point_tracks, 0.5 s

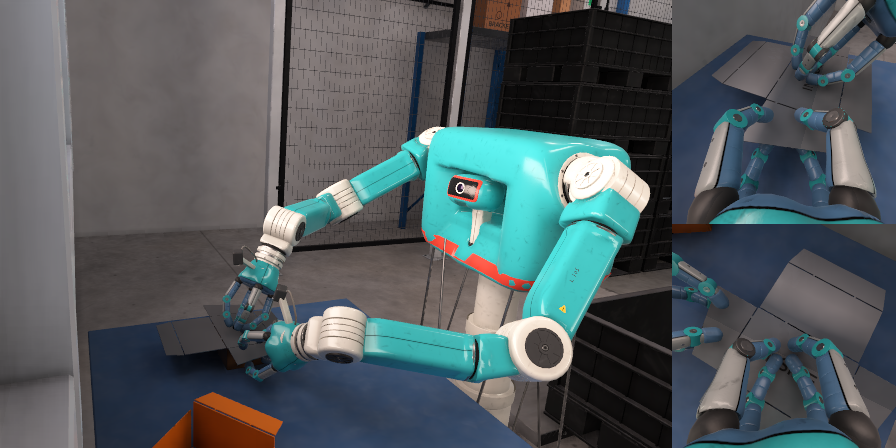R -186 191 987, -39 88 -28, -30 17 94, 13, tips 0 -14 123, 15 0 123, 0 12 122, -12 0 122. L -141 225 911, -70 28 65, 25 -76 59, 36, tips 0 25 123, 25 0 123, 0 -25 123, -25 0 123. Base. Camera 500, 7 -97 -24
0: (264.3, 266.5, 1.021)
1: (238.5, 323.3, 0.972)
2: (236.4, 323.1, 1.002)
3: (0.000, -0.014, 0.123)
4: (0.015, 0.000, 0.123)
5: (0.000, 0.012, 0.122)
6: (-0.012, 0.000, 0.122)
10: (300.1, 342.3, 0.832)
11: (260.3, 336.8, 0.927)
12: (249.5, 365.7, 0.894)
13: (0.000, 0.025, 0.123)
14: (0.025, 0.000, 0.123)
15: (0.000, -0.025, 0.123)
16: (-0.025, 0.000, 0.123)
base: (0.000, 0.000, 0.000)

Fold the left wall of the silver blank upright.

0: (263.4, 273.2, 1.026)
1: (239.2, 330.8, 0.966)
2: (235.6, 329.7, 1.023)
5: (0.000, 0.039, 0.129)
6: (-0.040, 0.000, 0.129)
10: (298.6, 342.8, 0.831)
11: (259.5, 337.0, 0.927)
12: (248.4, 366.1, 0.893)
13: (0.000, 0.024, 0.123)
